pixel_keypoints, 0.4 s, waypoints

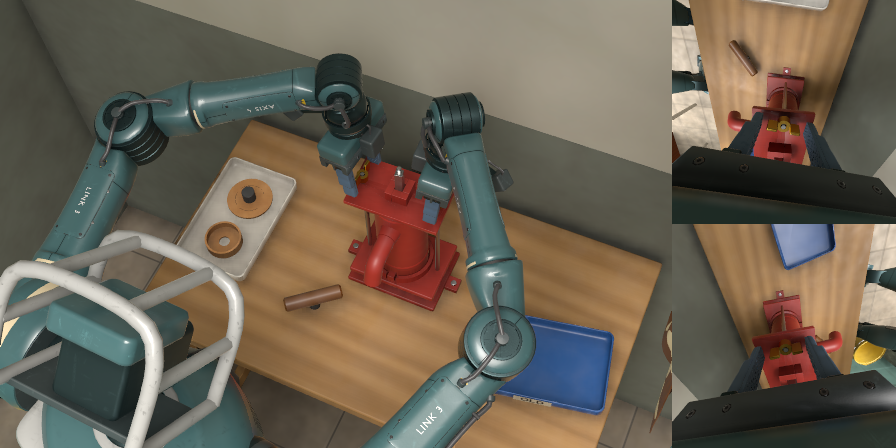R 152 -39 1477, -2 48 88, -38 81 -45, 57. L 40 -79 1512, 17 54 82, 53 -75 39, 57. Base. Camera 1532, -9 -50 -86

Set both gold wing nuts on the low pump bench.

R610396500604445494596475506 L513348500531409495519436505 B500500500
